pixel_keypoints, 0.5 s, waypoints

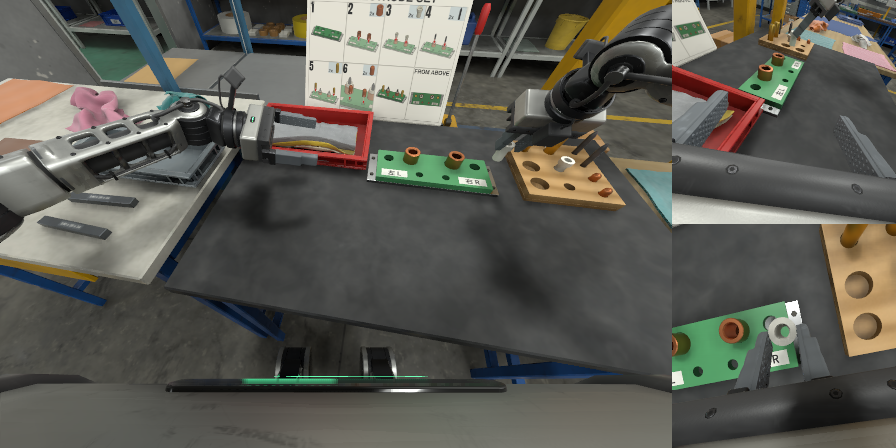R 353 -161 452, 9 13 99, 98 14 -10, 27. L -51 -167 443, 98 6 21, 7 82 -57, 110. Base. Head 0 55. Camera 1205, 0 -57 -82

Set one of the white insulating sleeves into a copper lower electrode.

R628305562591363545610365548 L410360501 B500500500
